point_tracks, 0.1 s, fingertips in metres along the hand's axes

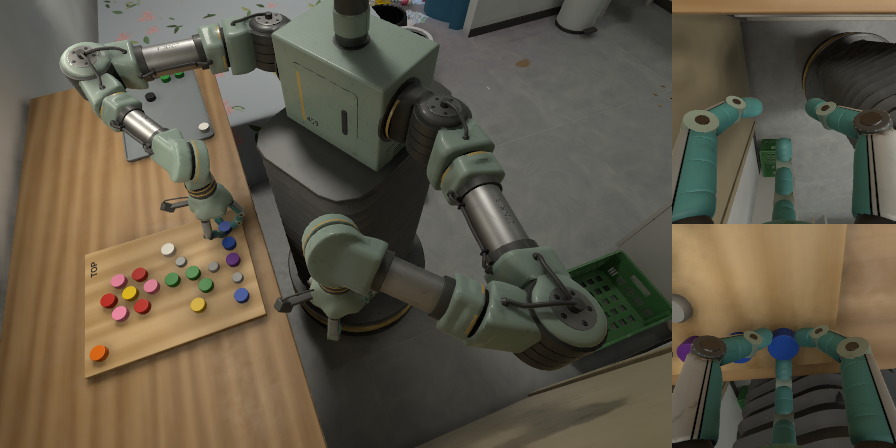R -274 4 903, 4 52 85, 27 -82 50, 26, tips 0 -21 145, 17 10 146, -19 10 146. L 7 158 679, 3 53 85, -77 -53 36, 48, tips 0 32 146, 28 -16 147, -27 -16 147. Base. Camera 1574, -4 -53 -85
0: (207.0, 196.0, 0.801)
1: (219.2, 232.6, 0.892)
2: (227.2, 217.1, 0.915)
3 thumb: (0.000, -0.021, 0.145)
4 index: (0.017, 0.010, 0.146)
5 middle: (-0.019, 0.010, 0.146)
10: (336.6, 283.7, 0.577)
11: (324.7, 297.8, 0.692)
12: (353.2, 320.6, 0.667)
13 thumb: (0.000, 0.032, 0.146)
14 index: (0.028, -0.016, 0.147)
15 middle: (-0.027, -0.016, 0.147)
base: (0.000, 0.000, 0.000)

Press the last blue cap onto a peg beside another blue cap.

0: (207.2, 196.5, 0.803)
1: (220.7, 230.4, 0.897)
2: (226.1, 219.9, 0.913)
3 thumb: (0.000, -0.011, 0.141)
4 index: (0.004, 0.002, 0.138)
5 middle: (-0.004, 0.003, 0.139)
10: (336.6, 283.7, 0.578)
11: (324.7, 297.8, 0.692)
12: (353.1, 320.6, 0.667)
13 thumb: (0.000, 0.033, 0.146)
14 index: (0.028, -0.016, 0.146)
15 middle: (-0.028, -0.016, 0.146)
